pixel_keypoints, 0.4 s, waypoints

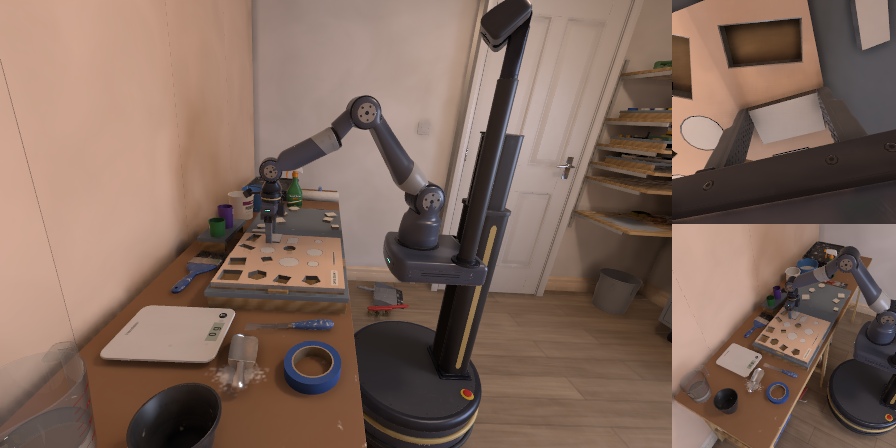R -221 38 1044, -7 94 34, -2 -34 94, 65. Base. Camera 484, 7 -94 -34

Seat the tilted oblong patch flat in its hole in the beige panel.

R435465499432524492437508506 B500500500
